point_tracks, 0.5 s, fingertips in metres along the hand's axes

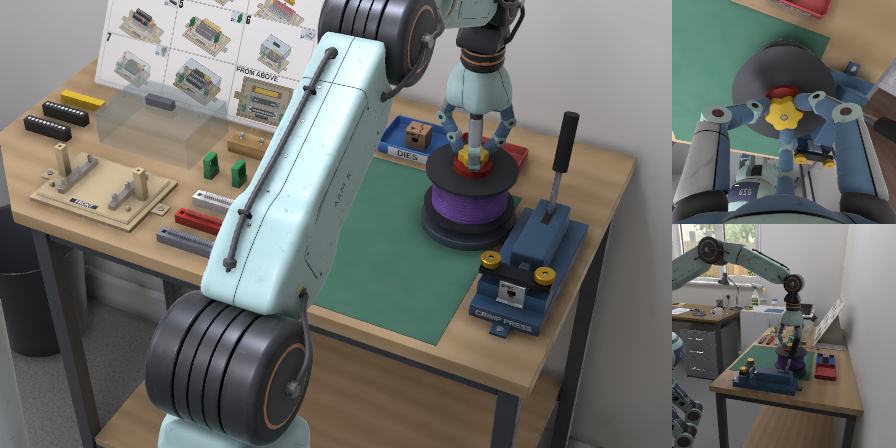R 200 -104 1549, 1 77 63, 77 40 -50, 35, tips 0 -25 146, 24 8 146, -20 16 146. Base. Camera 1024, 0 -78 -63
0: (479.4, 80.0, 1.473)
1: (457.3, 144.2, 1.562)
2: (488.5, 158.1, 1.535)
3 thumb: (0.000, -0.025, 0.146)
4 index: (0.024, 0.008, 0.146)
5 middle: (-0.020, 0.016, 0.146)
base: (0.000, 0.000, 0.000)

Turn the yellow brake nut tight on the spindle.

0: (479.7, 79.4, 1.472)
1: (463.1, 144.6, 1.560)
2: (483.2, 156.6, 1.536)
3 thumb: (0.000, -0.008, 0.138)
4 index: (-0.004, 0.005, 0.134)
5 middle: (-0.003, -0.006, 0.133)
